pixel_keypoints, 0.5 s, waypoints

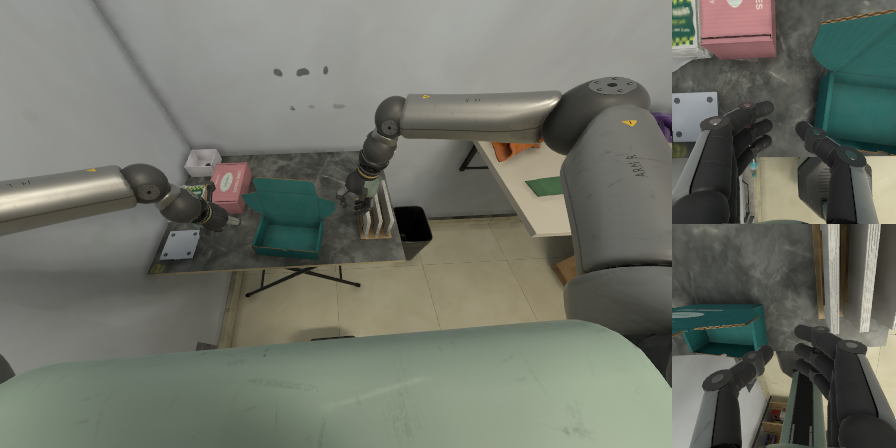R 49 -59 708, -22 51 83, 97 17 15, 24, tips 0 -22 145, 23 21 147, 0 20 146, -23 20 147. L -352 -3 718, -6 16 99, 100 8 4, 26, tips 0 23 145, 23 -20 146, 0 -21 146, -23 -21 147. Camera 753, 0 -54 -84

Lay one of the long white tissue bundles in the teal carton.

R576401607552439586566442592t500499500i500500500m500500500r500500500 L372486501399498501382496500t500500500i500500500m500500500r500500500
